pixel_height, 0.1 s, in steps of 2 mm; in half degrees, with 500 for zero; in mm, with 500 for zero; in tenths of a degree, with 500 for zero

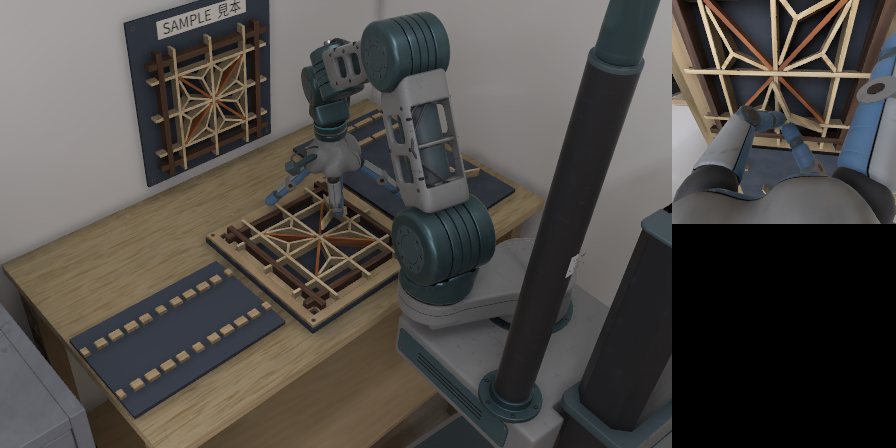R 45 893 1123, 12 99 -5, 3 4 100, 0, tips 0 -11 157, 129 0 133, 0 8 156, -126 0 136. Base. Camera 1759, 3 64 77, 100 -5 0

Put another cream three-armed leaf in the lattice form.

R338206432t500507496i500500500m500489494r500500500 B500500500
